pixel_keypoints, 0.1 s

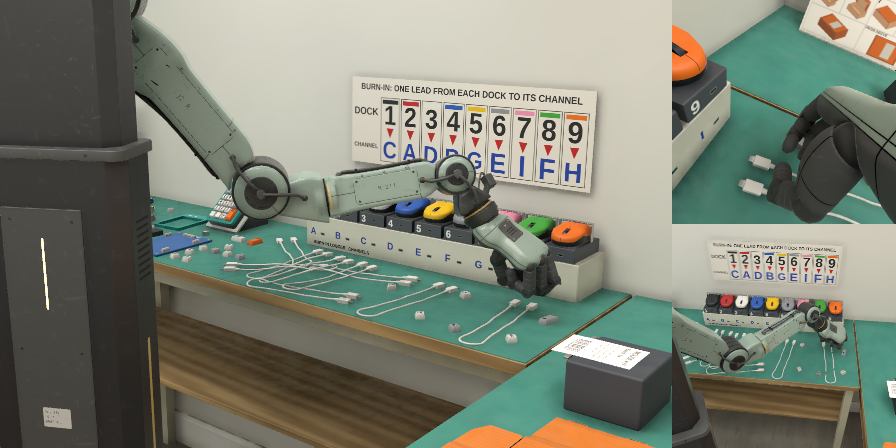R 349 127 1613, 14 86 49, 77 22 -60, 5, tips 23 39 129, 24 74 130, 8 52 90, -14 49 80. Base. Camera 552, 0 -97 -24

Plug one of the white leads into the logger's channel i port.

R686518499682598500697604497t500500500i500500500m499500500r500500500 B500500500
